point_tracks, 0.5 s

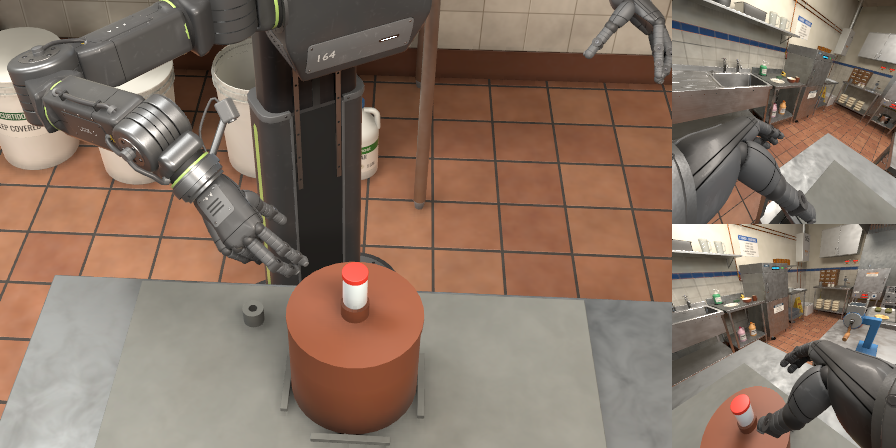R -58 20 1130, 66 39 64, 28 66 -70, 67, tips 13 0 104, 20 78 105, 5 79 105, -8 34 55, -18 33 50. L 403 -225 1321, -38 92 -6, -88 -35 32, 81, tips 13 10 103, 18 -89 104, 3 -89 105, -11 -90 102, -24 -88 86. Base. Camera 1140, -1 -71 -70
0: (211.3, 198.8, 1.053)
1: (277.5, 216.0, 1.160)
2: (295.4, 265.0, 1.099)
3: (0.013, 0.000, 0.104)
4: (0.020, 0.078, 0.105)
5: (0.005, 0.079, 0.105)
6: (-0.008, 0.034, 0.055)
7: (-0.018, 0.033, 0.050)
10: (655.1, -16.9, 1.328)
11: (588.9, 50.8, 1.337)
12: (659.6, 72.0, 1.305)
13: (0.013, 0.010, 0.103)
14: (0.018, -0.089, 0.104)
15: (0.003, -0.089, 0.105)
16: (-0.011, -0.090, 0.102)
17: (-0.024, -0.088, 0.086)
base: (0.000, 0.000, 0.000)

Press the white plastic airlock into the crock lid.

0: (207.2, 195.7, 1.048)
1: (274.1, 213.3, 1.155)
2: (291.9, 262.3, 1.095)
3: (0.013, -0.001, 0.104)
4: (0.020, 0.079, 0.105)
10: (655.1, -16.9, 1.328)
11: (588.9, 50.8, 1.337)
12: (659.6, 71.9, 1.305)
